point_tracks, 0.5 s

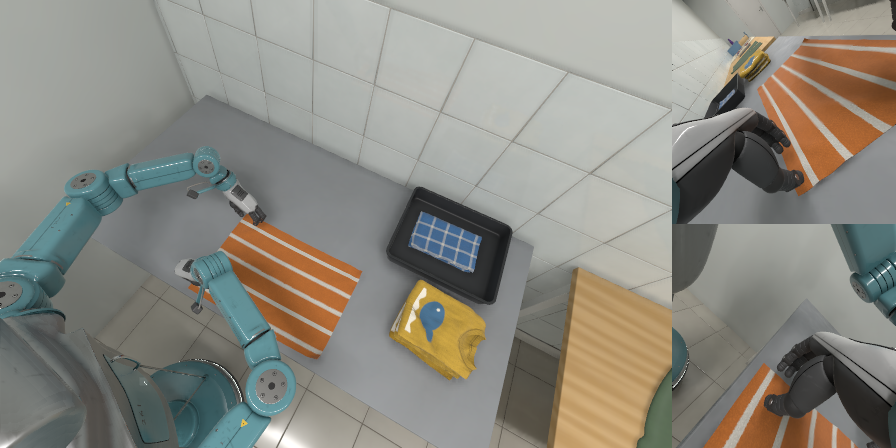R -388 163 870, -6 48 88, -89 -42 17, 40, tips 15 19 124, 22 74 125, 4 75 125. L -279 -20 977, -8 47 88, -89 -43 15, 40, tips 15 -20 124, 21 -74 125, 4 -74 125. Base. Camera 1692, 7 -47 -88
0: (182.5, 265.3, 0.764)
1: (207.1, 285.0, 0.865)
2: (189.9, 275.6, 0.875)
3: (0.015, 0.019, 0.124)
4: (0.022, 0.074, 0.125)
5: (0.004, 0.075, 0.125)
10: (240.6, 196.1, 0.871)
11: (239.8, 212.7, 0.981)
12: (255.6, 220.7, 0.973)
13: (0.015, -0.020, 0.124)
14: (0.021, -0.074, 0.125)
15: (0.004, -0.074, 0.125)
base: (0.000, 0.000, 0.000)

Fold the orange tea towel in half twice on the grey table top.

0: (184.9, 268.9, 0.784)
1: (208.6, 287.8, 0.885)
2: (191.8, 278.5, 0.894)
4: (0.021, 0.074, 0.125)
10: (242.6, 200.6, 0.892)
11: (241.6, 216.3, 1.002)
12: (257.1, 224.2, 0.993)
13: (0.015, -0.020, 0.125)
